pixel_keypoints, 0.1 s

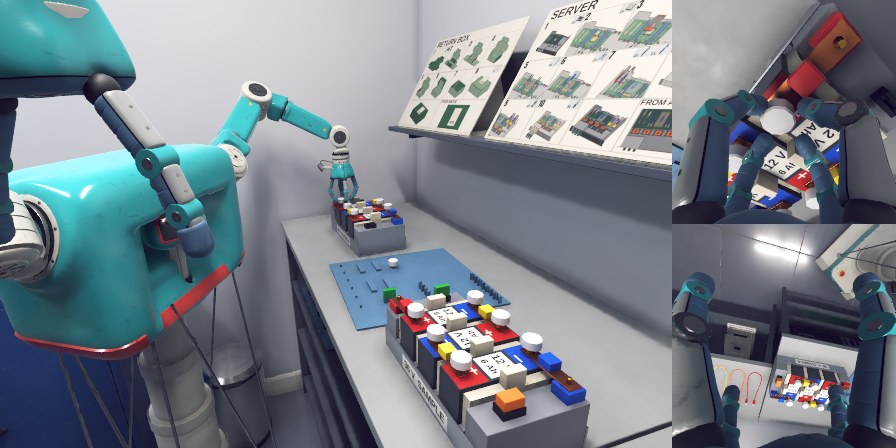R -144 4 220, 6 94 33, 27 -33 90, 126, tips 0 -73 123, 72 0 123, 0 72 123, -72 0 123. L 28 -90 1330, 8 94 33, -19 -31 93, 33, tips 0 24 123, 26 0 124, 0 -23 123, -23 0 123. Base. Camera 1341, -7 -94 -32

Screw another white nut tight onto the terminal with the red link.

R181157501118603501334458500i500500500r500500500 L502411502501460494509463508t500499500i496500499m500500500r500500500 B500500500
